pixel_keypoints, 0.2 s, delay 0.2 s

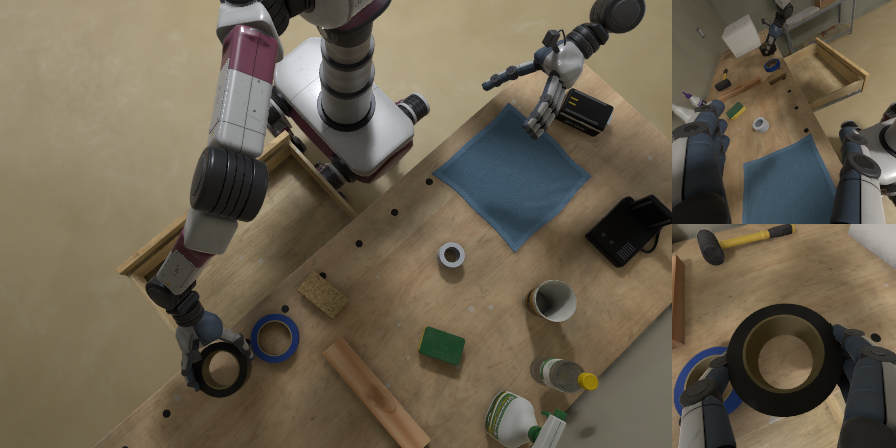R -250 310 1024, 30 82 48, -92 38 -7, 107, tips 0 -63 146, 23 59 148, 0 62 147, -23 60 147. L 350 -238 935, -69 63 35, -37 -73 58, 126, tips 0 76 145, 23 -74 147, 0 -74 147, -23 -74 147. Camera 1306, -1 -20 -98

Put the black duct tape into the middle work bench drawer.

R358603504412632508371680503t500530501i500484501m500481502r500484501 L724253500
